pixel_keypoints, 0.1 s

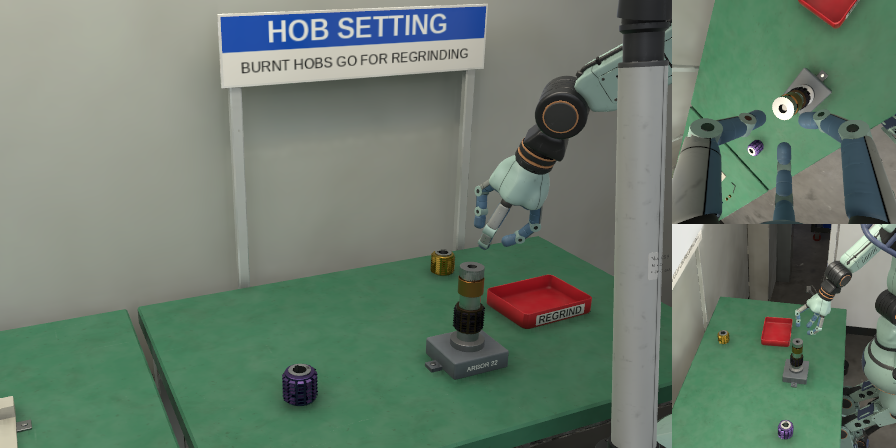R 255 18 1250, -29 74 60, 44 66 -60, 42, tips 0 -32 145, 24 14 144, -24 14 144. Camera 701, 0 -94 -35

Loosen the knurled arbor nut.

R684437496635495499660546490t500494502i509505503m491505503
